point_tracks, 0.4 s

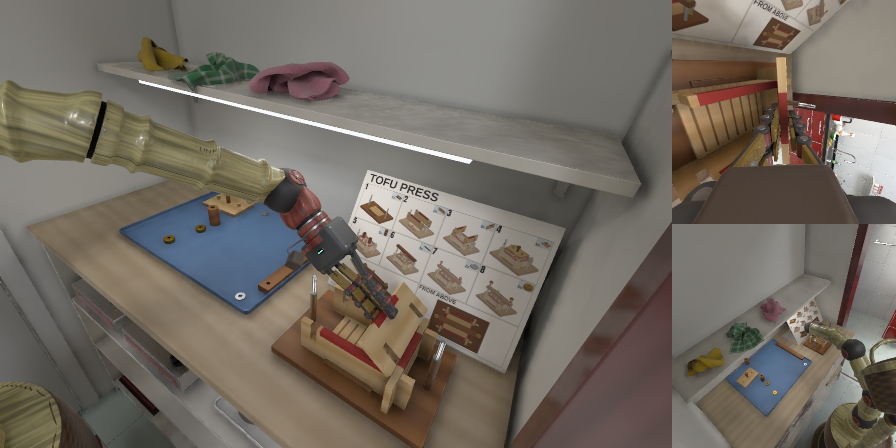R 84 152 562, 64 77 -5, 54 -50 -68, 11. Base. Camera 554, 6 -85 -52
0: (339.0, 256.5, 0.568)
1: (377.0, 311.5, 0.572)
2: (388.3, 306.0, 0.551)
base: (0.000, 0.000, 0.000)

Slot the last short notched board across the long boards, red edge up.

0: (336.6, 238.0, 0.548)
1: (367.5, 296.8, 0.566)
2: (375.8, 294.9, 0.552)
